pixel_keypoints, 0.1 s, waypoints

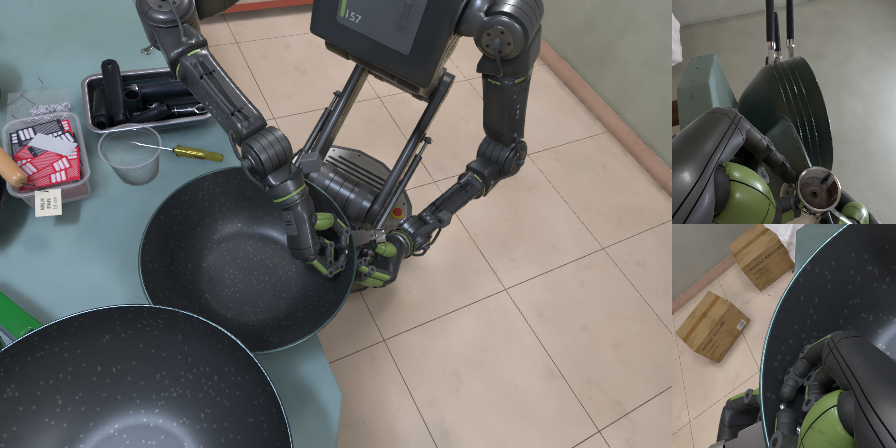R 21 52 769, 77 34 55, -27 94 -21, 0, tips 15 35 105, 19 57 108, 7 44 64, -10 41 57, -21 41 51. L 31 55 777, -77 -27 -58, -6 -87 48, 3, tips 15 -32 124, 16 -56 126, 6 -44 72, -10 -40 64, -21 -40 58. Camera 750, 16 -53 -83

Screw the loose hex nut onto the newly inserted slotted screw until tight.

R459511511516534511511554510t506515492i502486491m500501499r500500500l500500500 L560564495513536494514550497t500493498i501509497m500500499r500500500l500500500
